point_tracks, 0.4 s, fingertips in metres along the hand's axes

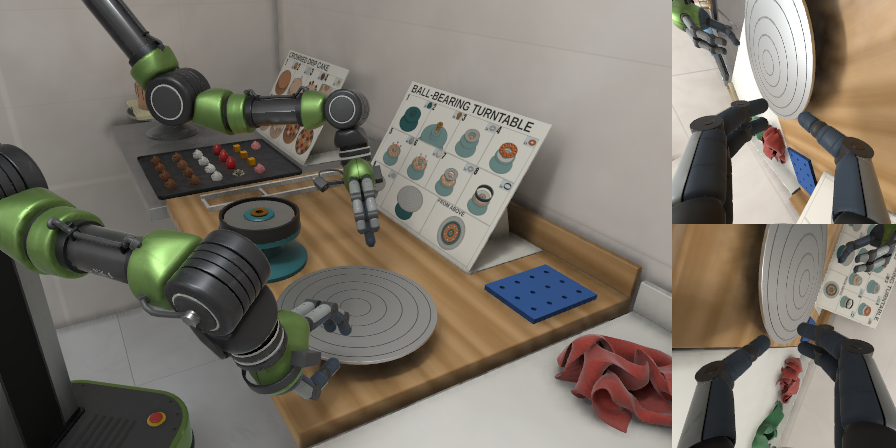R -4 156 669, 50 14 85, 12 -99 9, 29, tips 0 -24 146, 12 23 147, -12 23 147. L 58 13 920, 12 85 -51, 13 49 86, 32, tips 0 24 145, 12 -25 146, -12 -24 146. Base. Camera 522, 0 -89 -45
0: (275.2, 351.2, 0.567)
1: (329.4, 364.8, 0.667)
2: (334.1, 325.5, 0.672)
3 thumb: (0.000, -0.024, 0.146)
4 index: (0.012, 0.023, 0.147)
5 middle: (-0.012, 0.023, 0.147)
10: (358.0, 175.3, 0.980)
11: (369.1, 237.6, 0.942)
12: (366.8, 223.3, 0.897)
13 thumb: (0.000, 0.024, 0.145)
14 index: (0.012, -0.025, 0.146)
15 middle: (-0.012, -0.024, 0.146)
base: (0.000, 0.000, 0.000)

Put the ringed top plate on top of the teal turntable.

0: (275.1, 352.7, 0.568)
1: (329.3, 366.3, 0.668)
2: (334.0, 327.1, 0.673)
10: (357.2, 185.5, 0.990)
11: (370.3, 246.4, 0.948)
12: (368.8, 232.6, 0.906)
14 index: (0.012, -0.023, 0.147)
15 middle: (-0.012, -0.023, 0.147)
